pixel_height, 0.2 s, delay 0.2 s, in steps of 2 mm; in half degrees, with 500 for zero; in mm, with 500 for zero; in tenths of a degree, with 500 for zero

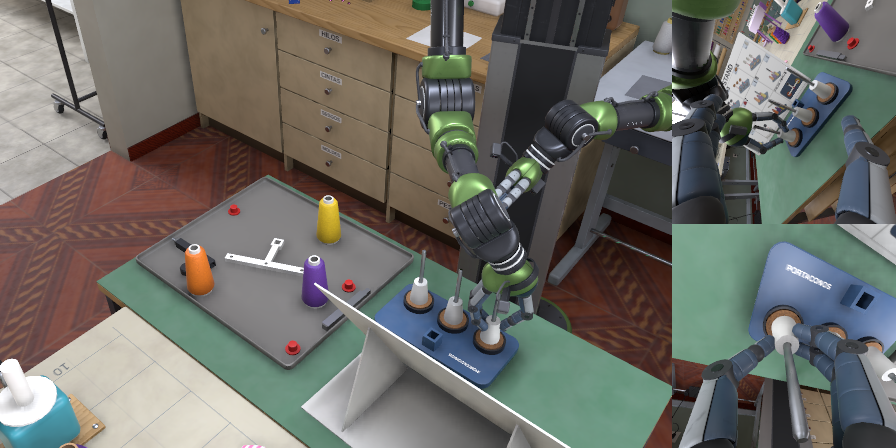R 281 892 816, -6 100 4, -97 -7 24, 16, tips 0 -16 145, 12 18 146, -12 17 146. L 283 788 992, -68 28 -67, -14 86 50, 126, tips 0 75 145, 12 -74 147, -12 -74 147. Base. Camera 1787, 0 63 77, 100 0 0

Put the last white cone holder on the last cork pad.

R493322446500498500485t500507498i500494499m500493498 L486213499i500500500m500500500 B500500500
